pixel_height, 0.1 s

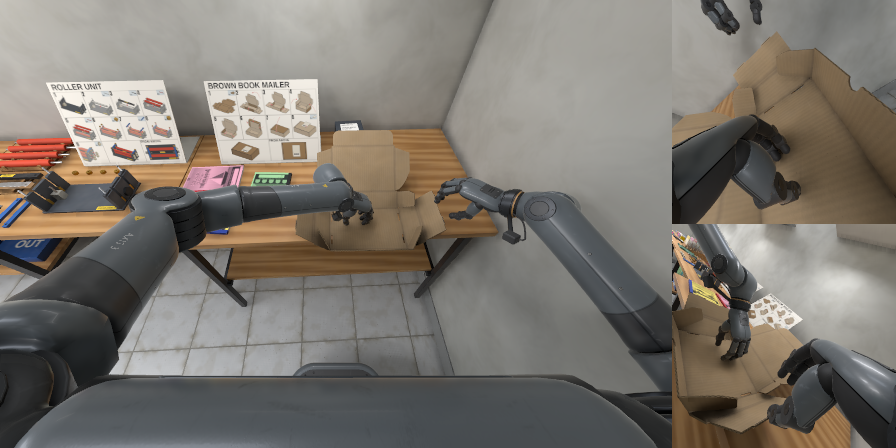R 309 490 416, -27 91 32, -58 -41 70, 39, tips 17 19 123, 26 75 125, 6 75 124, -15 76 121. L 65 625 468, -12 99 6, -96 -10 -25, 40, tips 17 -19 124, 26 -76 124, 6 -75 125, -15 -75 121. Base. Head 0 54. Camera 647, 0 81 59, 100 0 0

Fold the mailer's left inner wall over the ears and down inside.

R442203160487500488499t500500500i500500500r500500500 L354222014499500502505t501500500i501489502m500500500r500500500 B500500500
